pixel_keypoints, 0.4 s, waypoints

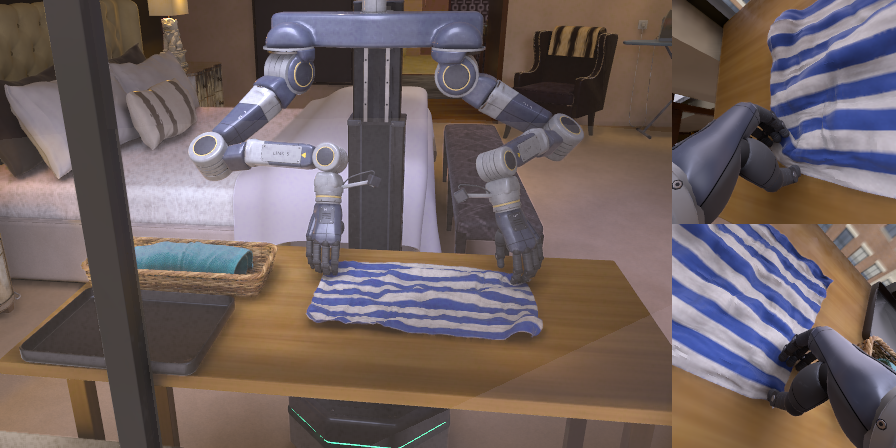R -4 87 1410, 4 82 57, -14 57 -81, 43, tips 15 18 124, 21 75 125, 4 75 125, -13 75 122, -28 77 110. L 381 103 1358, 4 82 57, -35 -53 78, 43, tips 15 -18 124, 21 -76 125, 4 -75 125, -12 -75 122, -28 -77 109. Base. Camera 617, -1 -93 -36

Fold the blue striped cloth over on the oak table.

R495485498499539497495561500t500500500i500500500m500500500r500501500l500501500 L678496498662550500680577496t500500500i500500500m500500500r500499500l500500500
